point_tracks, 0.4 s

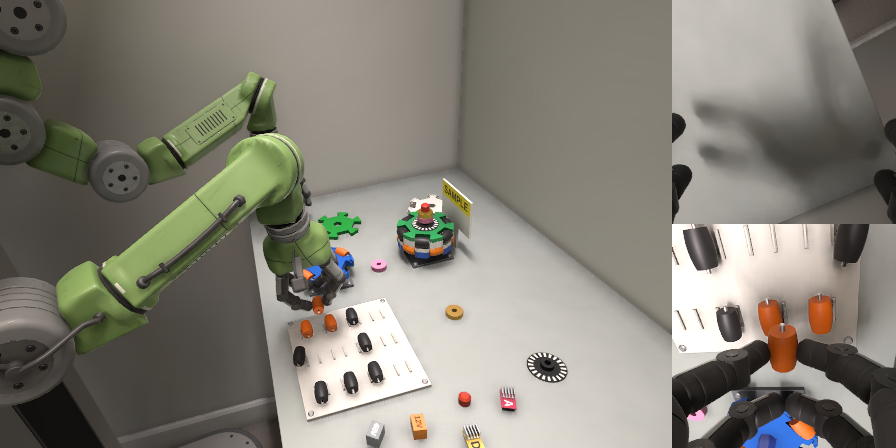R -34 108 690, 19 69 70, -97 26 1, 14, tips 18 -15 146, 18 15 147, -18 8 144, -18 -7 145. L -138 -49 1019, 10 86 51, -96 -5 29, 123, tips 18 70 147, 18 -69 147, -18 -69 147, -18 69 147. Base. Camera 513, -10 -85 -51
0: (294.2, 241.1, 0.606)
1: (324.1, 288.2, 0.689)
2: (303.6, 293.8, 0.690)
3: (0.018, -0.015, 0.146)
4: (0.018, 0.015, 0.147)
5: (-0.018, 0.008, 0.144)
6: (-0.018, -0.007, 0.145)
10: (267.1, 154.4, 0.959)
11: (249.1, 201.1, 1.040)
12: (304.8, 203.6, 0.999)
13: (0.018, 0.070, 0.147)
14: (0.018, -0.069, 0.147)
15: (-0.018, -0.069, 0.147)
16: (-0.018, 0.069, 0.147)
base: (0.000, 0.000, 0.000)

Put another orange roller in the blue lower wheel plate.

0: (256.6, 199.1, 0.703)
1: (298.3, 244.0, 0.773)
2: (288.6, 247.0, 0.780)
3: (0.018, -0.011, 0.145)
4: (0.018, 0.008, 0.144)
5: (-0.018, 0.007, 0.144)
6: (-0.018, -0.006, 0.144)
10: (267.2, 154.4, 0.959)
11: (249.2, 201.1, 1.040)
12: (304.9, 203.6, 0.999)
13: (0.018, 0.069, 0.147)
16: (-0.018, 0.070, 0.147)
